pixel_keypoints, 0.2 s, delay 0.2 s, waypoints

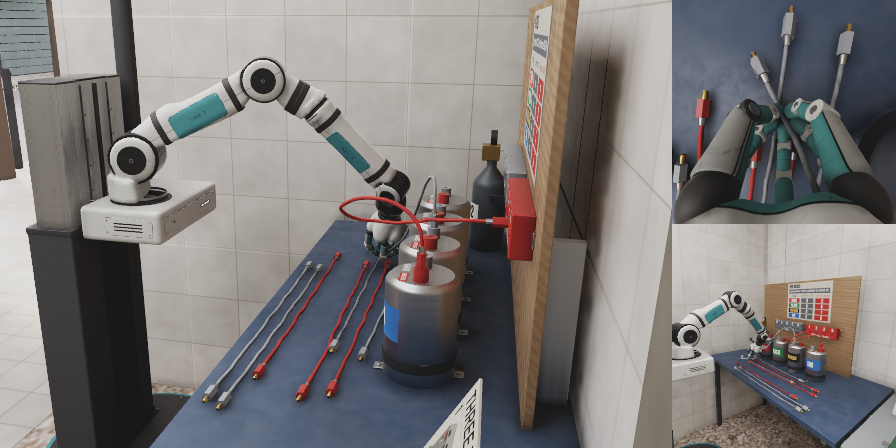R 131 75 1791, -4 65 76, 48 68 -56, 14, tips 0 -15 147, 14 -5 146, 9 12 147, -9 12 147, -14 -4 147. Base. Camera 635, 0 -96 -29

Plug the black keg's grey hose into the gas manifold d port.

R548472494541509494545519497t500500500i500500500m500500500r500500500l500500500 B500500500
